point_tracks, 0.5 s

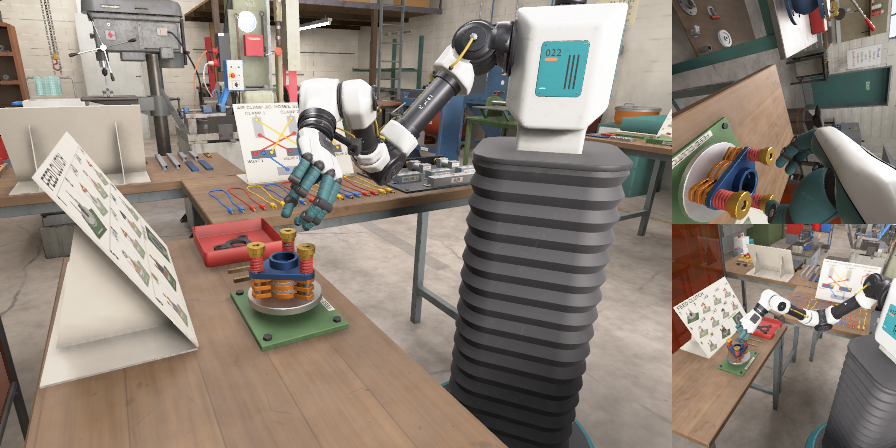R -61 -14 687, -52 85 -6, 55 28 -79, 38, tips 15 20 124, 23 73 125, 6 73 125, -10 40 66, -22 39 59. Base. Camera 373, 1 -95 -33
0: (335.6, 149.4, 0.694)
1: (287.1, 209.2, 0.710)
2: (305.0, 219.0, 0.664)
3: (0.015, 0.020, 0.124)
4: (0.023, 0.073, 0.125)
5: (0.006, 0.073, 0.125)
6: (-0.010, 0.040, 0.066)
7: (-0.022, 0.039, 0.059)
base: (0.000, 0.000, 0.000)

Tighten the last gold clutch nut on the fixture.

0: (316.5, 145.9, 0.734)
1: (276.1, 207.8, 0.723)
2: (304.0, 214.0, 0.692)
3: (0.014, 0.020, 0.124)
4: (0.024, 0.074, 0.125)
5: (0.007, 0.073, 0.125)
7: (-0.021, 0.039, 0.060)
